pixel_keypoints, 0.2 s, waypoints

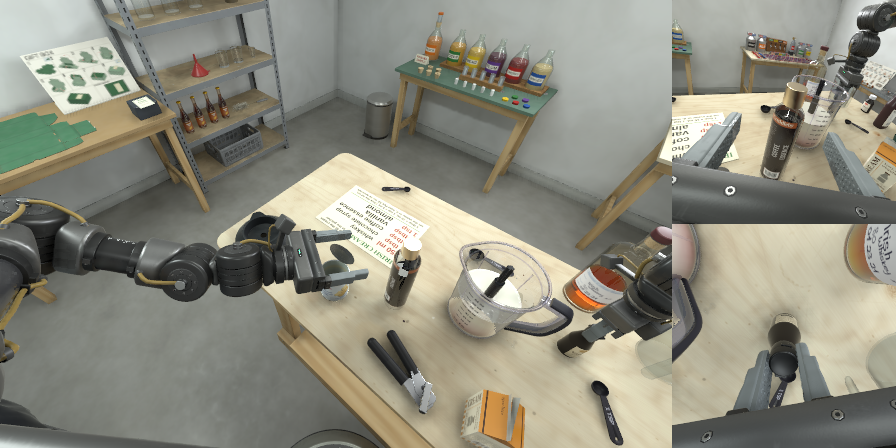R 531 220 592, 0 67 75, 93 -28 25, 26. L 33 57 563, 94 -9 32, 29 72 -64, 87. Base. Head 5 49. Camera 693, 0 -66 -75

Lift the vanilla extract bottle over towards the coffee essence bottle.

R808616485754662489768652486 L455548507525567510506503505 B500500500
